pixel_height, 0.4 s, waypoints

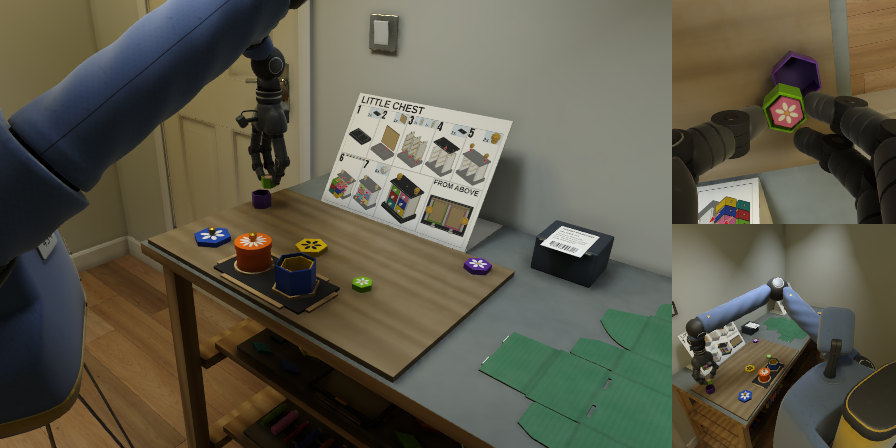R -152 447 1240, -1 100 1, -57 -1 82, 23, tips 0 -24 177, 15 23 178, -15 19 177. Base. Camera 545, 1 42 91, 100 -2 0

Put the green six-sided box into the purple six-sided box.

R263175090502502502486t500503499i500496499m500502501 B500500500
